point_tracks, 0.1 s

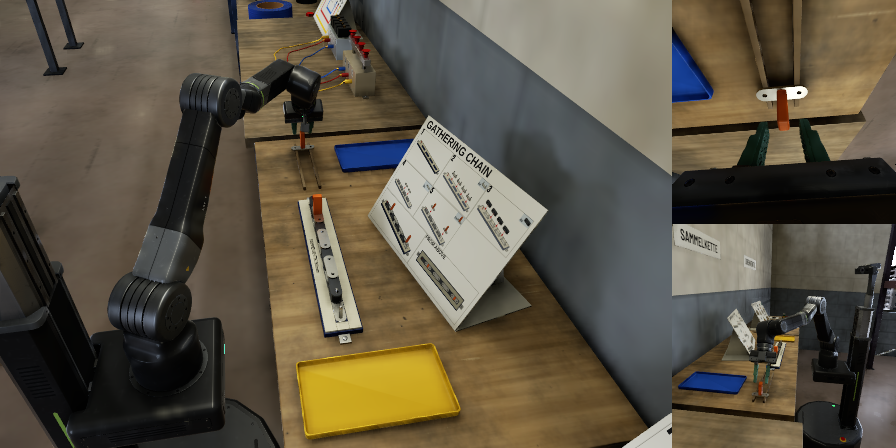R -105 -292 1553, -10 37 92, -98 10 -14, 36. Base. Camera 793, 0 -79 -61
0: (302.5, 105.4, 1.443)
1: (310.1, 127.6, 1.558)
2: (292.0, 129.0, 1.549)
base: (0.000, 0.000, 0.000)

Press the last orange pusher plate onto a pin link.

0: (302.9, 110.6, 1.453)
1: (310.4, 132.3, 1.567)
2: (292.5, 133.7, 1.559)
